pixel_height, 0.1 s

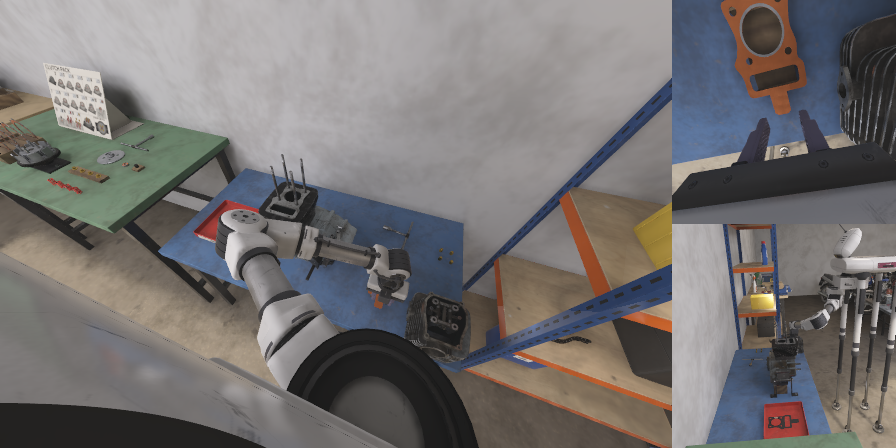R 149 711 282, 0 100 1, 93 1 -36, 42. Base. Head 21 50. Camera 793, 0 77 64, 100 0 0

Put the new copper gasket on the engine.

R381298076 B500500500 E501500
